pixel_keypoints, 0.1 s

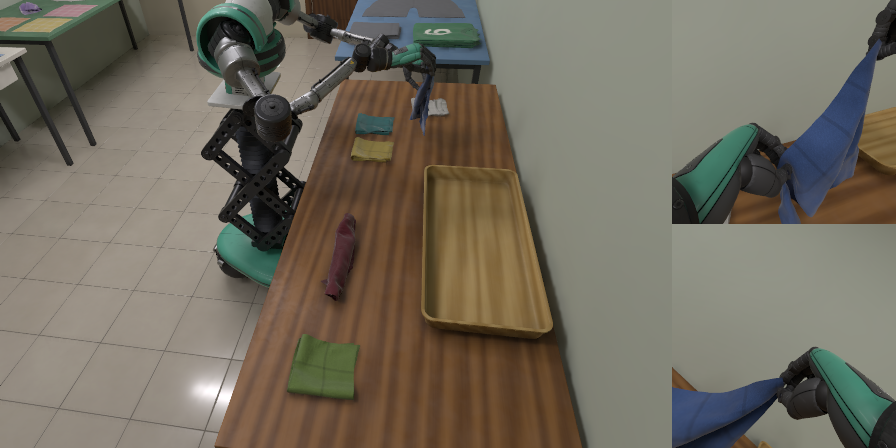R 280 -464 1374, 73 44 53, 67 -62 -41, 0, tips 15 47 121, 20 56 125, 4 52 123, -12 51 122, -28 52 109. L 297 -476 1599, 27 96 10, -92 22 33, 0, tips 16 -45 121, 22 -57 125, 5 -54 123, -13 -53 122, -28 -55 109. Base. Camera 1680, -3 -75 -66

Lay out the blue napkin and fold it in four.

R565231501587275501595265499t503512494i499490495m500499499l500500500 L573240495581290498586288498t501489495i499511496m499502499r500499500l500499500 B500500500
